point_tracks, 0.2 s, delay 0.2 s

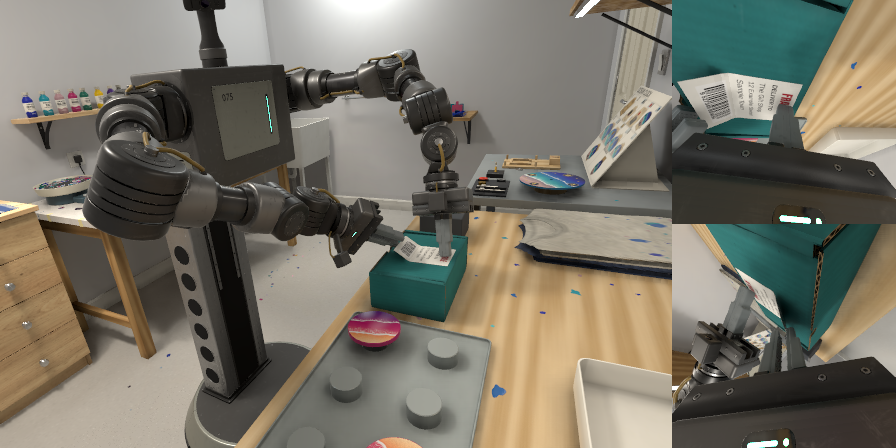R 124 31 813, 87 26 42, -48 66 57, 9. L 218 53 775, 5 100 -5, 86 -6 -50, 0. Base. Camera 449, -8 -93 -37
0: (345.3, 222.6, 0.762)
1: (398.4, 233.4, 0.805)
2: (390.6, 242.2, 0.821)
10: (440.7, 189.8, 0.780)
11: (449.3, 249.4, 0.770)
12: (439.3, 249.7, 0.780)
base: (0.000, 0.000, 0.000)

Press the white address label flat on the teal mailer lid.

0: (324.8, 211.7, 0.737)
1: (386.0, 216.9, 0.768)
2: (368.0, 238.7, 0.807)
10: (426.9, 184.7, 0.790)
11: (436.1, 243.5, 0.779)
12: (425.1, 243.9, 0.791)
